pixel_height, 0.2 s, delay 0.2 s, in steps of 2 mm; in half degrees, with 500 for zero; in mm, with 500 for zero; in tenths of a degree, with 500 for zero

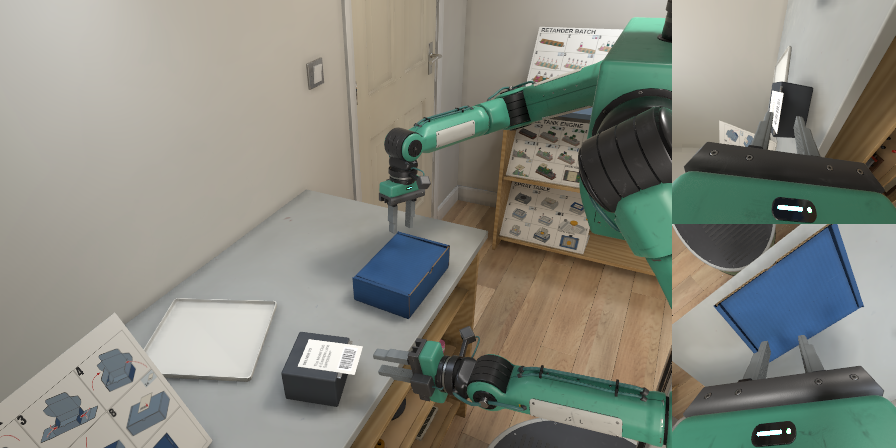R 113 688 1118, -5 99 -12, -82 -11 -57, 42. L 36 749 718, -85 21 48, 21 98 -7, 31. Base. Camera 1649, -4 52 86, 100 7 0

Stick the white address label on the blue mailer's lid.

R392223488522459504493 L382364448500498501503 B500500500
